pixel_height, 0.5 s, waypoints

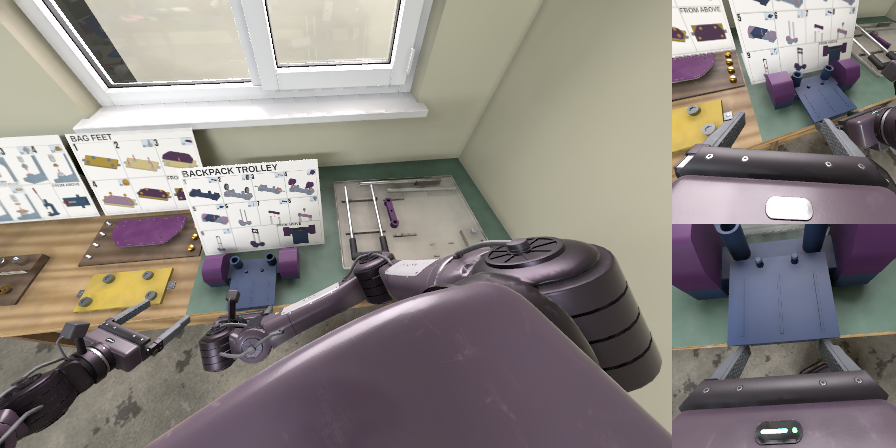R -248 692 178, -6 83 55, 99 0 11, 99. L -415 569 142, 25 56 79, 95 0 -31, 110. Base. Head -30 54. Camera 710, 0 81 59, 100 0 0

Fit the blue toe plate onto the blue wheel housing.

R251305018502500500490 L163312142 B500500500 E501500
